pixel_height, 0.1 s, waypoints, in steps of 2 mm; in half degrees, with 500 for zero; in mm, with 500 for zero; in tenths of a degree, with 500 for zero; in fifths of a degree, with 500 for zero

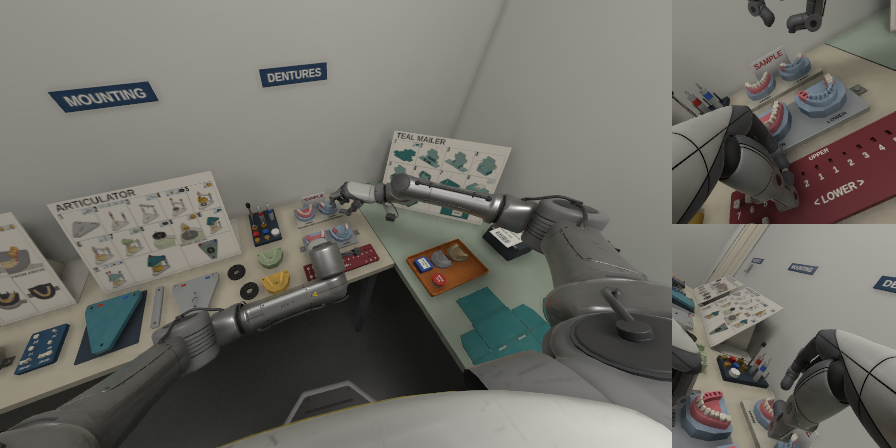R 5 544 550, -54 83 14, -80 -56 22, 6, tips 17 35 123, 19 66 124, 7 47 80, -10 44 71. L -31 670 423, 12 99 8, 42 2 -91, 0, tips 18 -41 123, 19 -60 124, 7 -47 79, -11 -44 70. Base. Head -12 48. Camera 1526, 0 75 66, 100 0 0

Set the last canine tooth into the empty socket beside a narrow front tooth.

R337208491500500500501t499499500i500500500m500500499r500500499 L326259428500500500501t501497500i500502499m500500497r500500498 B500499500 E499500
